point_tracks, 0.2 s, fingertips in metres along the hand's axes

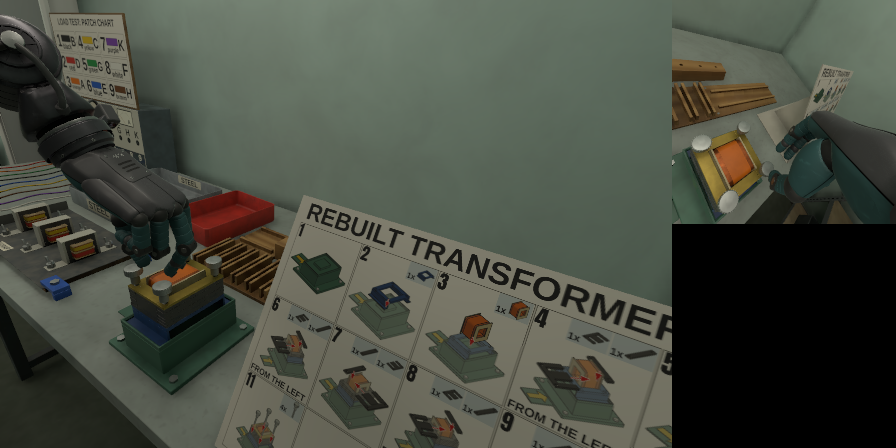R -215 43 411, -11 90 41, 99 15 -6, 25, tips 15 28 122, 23 69 123, 6 67 123, -8 31 78, -18 32 70. Base. Camera 402, 8 -90 -42
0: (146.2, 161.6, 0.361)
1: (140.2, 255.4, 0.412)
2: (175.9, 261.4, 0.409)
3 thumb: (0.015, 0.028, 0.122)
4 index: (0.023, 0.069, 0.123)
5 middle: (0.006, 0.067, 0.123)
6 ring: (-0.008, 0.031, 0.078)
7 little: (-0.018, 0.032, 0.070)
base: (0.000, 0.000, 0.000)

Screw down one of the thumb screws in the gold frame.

0: (145.9, 158.1, 0.359)
1: (146.6, 253.9, 0.410)
2: (168.9, 257.6, 0.408)
3 thumb: (0.015, 0.035, 0.122)
4 index: (0.024, 0.059, 0.122)
5 middle: (0.006, 0.060, 0.123)
6 ring: (-0.008, 0.031, 0.077)
